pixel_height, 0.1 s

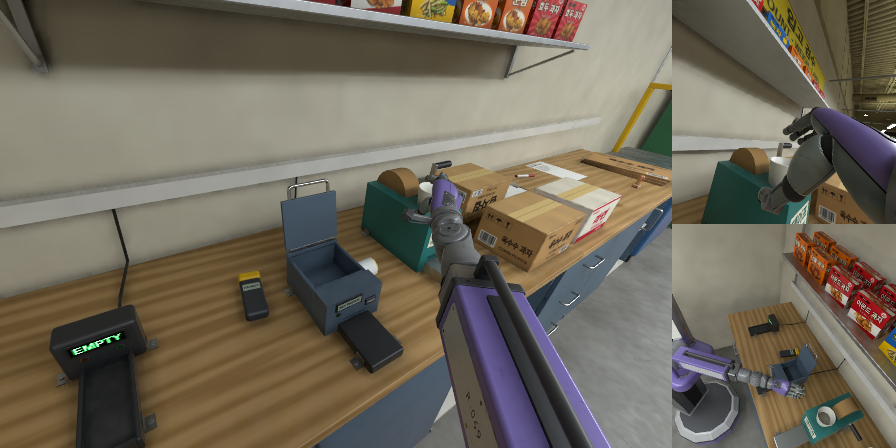R 242 319 684, -16 50 85, 42 -74 52, 82, tips 15 -1 122, 21 96 121, 4 96 123, -12 97 120, -28 96 101. Camera 632, 4 52 85, 100 -8 0

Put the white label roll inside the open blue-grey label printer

R407203276482473490501t500500500m500501500l500500500
